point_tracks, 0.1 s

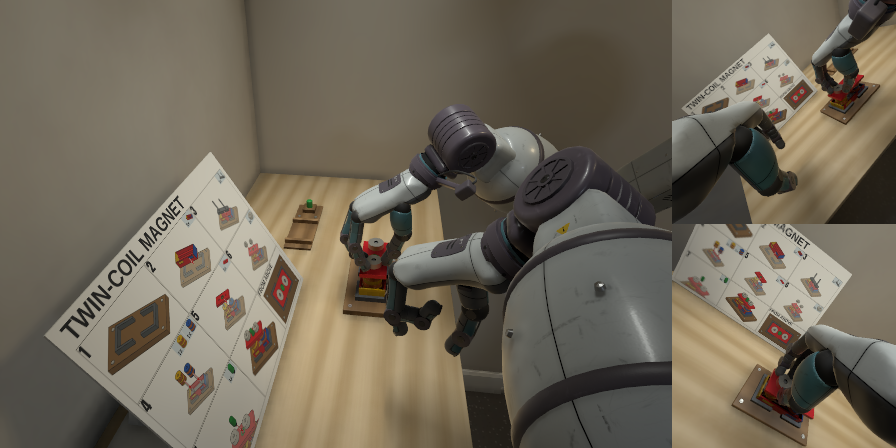R 71 61 799, -2 85 53, -100 -6 7, 18, tips 16 40 152, 35 76 154, 8 80 155. L 114 136 564, -1 84 54, 90 24 -36, 29, tips 22 -24 154, 22 -92 155, 9 -54 92. Base. Camera 570, 0 -84 -54
0: (379.9, 198.1, 0.735)
1: (385.7, 258.0, 0.798)
2: (364.2, 256.5, 0.800)
3: (0.016, 0.040, 0.152)
4: (0.035, 0.076, 0.154)
5: (0.008, 0.080, 0.155)
10: (438.1, 254.1, 0.499)
11: (444.7, 337.6, 0.555)
12: (406.8, 324.9, 0.572)
13: (0.022, -0.024, 0.154)
14: (0.022, -0.092, 0.155)
15: (0.009, -0.054, 0.092)
base: (0.000, 0.000, 0.000)

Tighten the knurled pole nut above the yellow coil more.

0: (379.7, 198.2, 0.734)
1: (381.4, 257.7, 0.797)
2: (368.5, 256.1, 0.801)
3: (0.027, 0.070, 0.141)
4: (0.032, 0.064, 0.150)
5: (0.008, 0.064, 0.147)
10: (438.2, 254.1, 0.499)
11: (445.0, 337.7, 0.554)
12: (406.7, 324.7, 0.572)
14: (0.021, -0.091, 0.155)
15: (0.009, -0.055, 0.092)
